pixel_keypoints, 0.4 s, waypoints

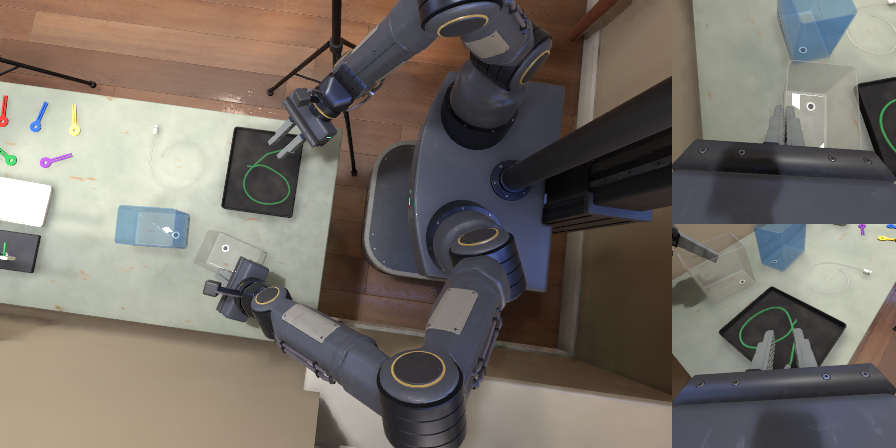R -120 -163 910, -70 52 49, -55 -83 8, 24. L -235 107 896, -60 -19 77, 40 -91 9, 2. Camera 967, 0 -10 -100

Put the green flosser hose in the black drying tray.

R494295456463378457442331461 L412602499393557501382593498
